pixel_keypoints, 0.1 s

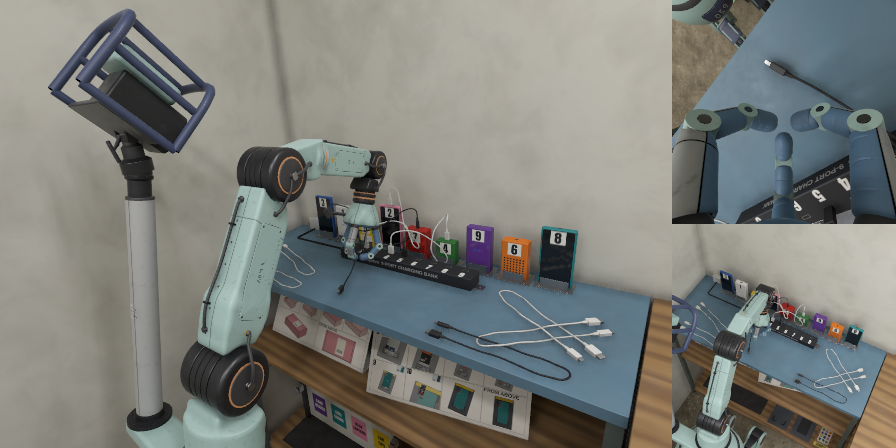R 54 94 1034, -12 99 8, 42 -3 91, 15, tips 0 -15 132, 14 8 133, -13 7 133. Base. Camera 527, -11 -93 -34

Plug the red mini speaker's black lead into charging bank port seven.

R516496536508561515512563508t500500500i499499500m501500500
